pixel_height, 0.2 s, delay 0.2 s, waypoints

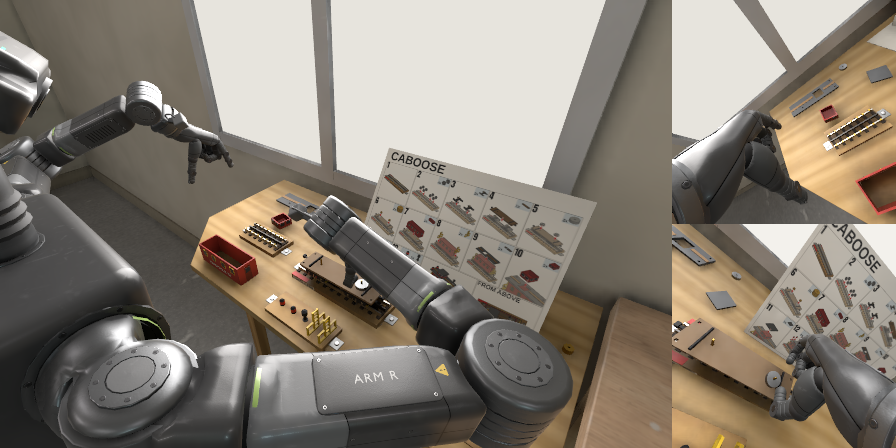R 38 501 538, -1 100 1, 64 0 77, 23, tips 16 20 106, 16 74 107, 6 43 74, -10 40 66, -22 39 60. L -339 390 831, 0 100 0, -64 0 -76, 71, tips 15 12 123, 16 -105 124, 6 -43 75, -10 -40 66, -21 -39 60. Base. Camera 586, -2 56 82, 100 3 0

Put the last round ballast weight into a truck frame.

R378276108499500500501t500500500i500500500m500500500r500500500l500500500 L231176175500501500479t500484501i500518498m500500500r500500500l500500500 B500499500
